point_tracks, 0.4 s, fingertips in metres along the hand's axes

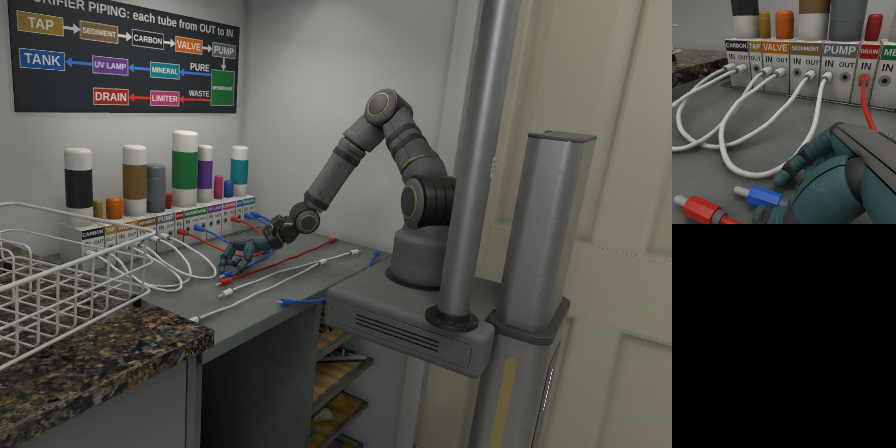R -247 108 1206, -41 81 -43, -87 -20 44, 12, tips 13 22 104, 13 56 105, 5 37 62. Base. Camera 447, 9 -96 -26
0: (252.4, 227.8, 1.257)
1: (233.1, 271.8, 1.199)
2: (222.3, 268.4, 1.213)
3 thumb: (0.013, 0.022, 0.104)
4 index: (0.013, 0.056, 0.105)
5 middle: (0.005, 0.037, 0.062)
base: (0.000, 0.000, 0.000)

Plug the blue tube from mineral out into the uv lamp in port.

0: (252.2, 229.3, 1.258)
1: (231.8, 273.0, 1.200)
2: (223.1, 270.2, 1.212)
3 thumb: (0.013, 0.027, 0.104)
4 index: (0.013, 0.053, 0.105)
5 middle: (0.005, 0.037, 0.061)
